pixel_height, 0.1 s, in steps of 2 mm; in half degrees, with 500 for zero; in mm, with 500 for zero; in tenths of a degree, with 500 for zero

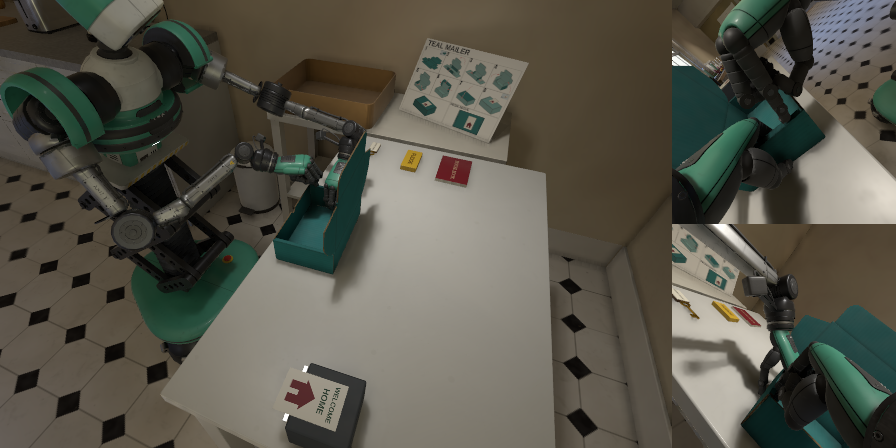R -55 640 845, 51 86 1, 86 -51 2, 0, tips 21 44 80, 18 45 124, 6 43 74, -10 40 66, -22 39 60. L -5 710 837, -4 100 -9, 40 10 91, 3, tips 16 -42 122, 20 -61 125, 4 -60 125, -13 -60 120, -27 -60 109. Base. Camera 1476, 0 69 72, 100 -1 0

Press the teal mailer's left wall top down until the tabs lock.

R323187414500502501500t501501501i500498500m500500500r500500500l500500500 L340205381500501500497t502471484i500519492m501509497r500504498l500500499 B500500500
